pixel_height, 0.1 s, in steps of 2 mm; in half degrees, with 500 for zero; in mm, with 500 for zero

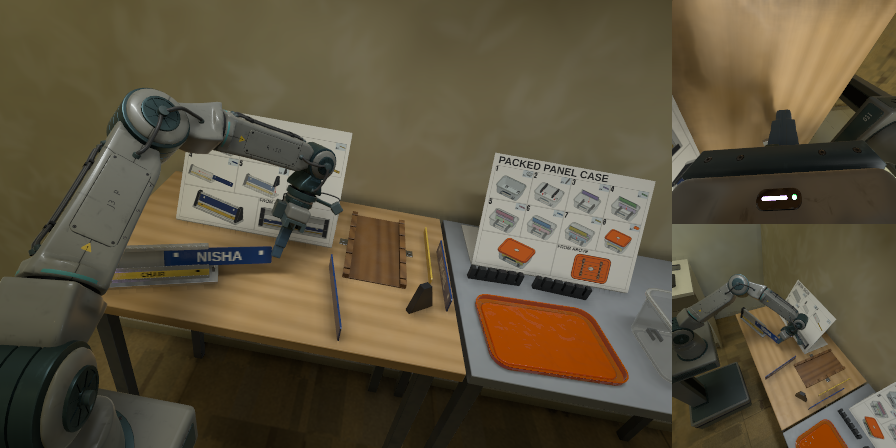R -56 581 698, -29 88 -38, 21 -33 -92, 0. Camera 1496, 8 57 82, 99 -14 0

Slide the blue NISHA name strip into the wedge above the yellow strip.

R257251456500500501500
